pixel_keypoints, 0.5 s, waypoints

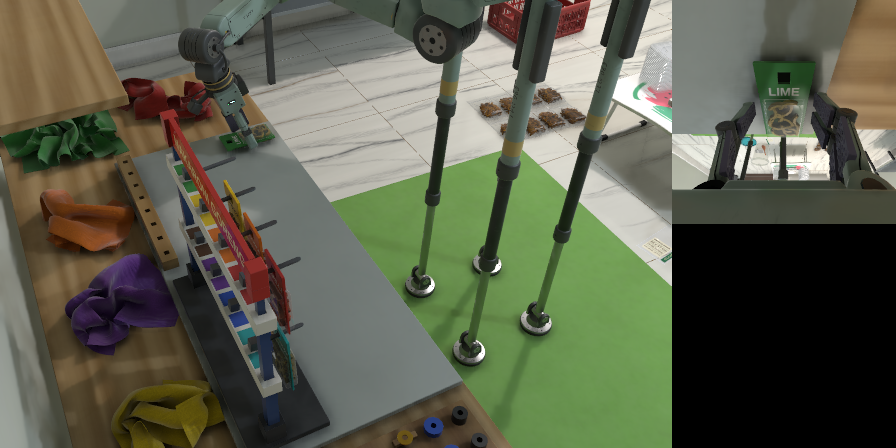R -207 -208 1608, 26 61 75, -45 -61 66, 72. Base. Camera 1742, 0 -73 -68

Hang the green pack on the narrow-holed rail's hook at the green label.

R389303500415376503402349497 B500501500
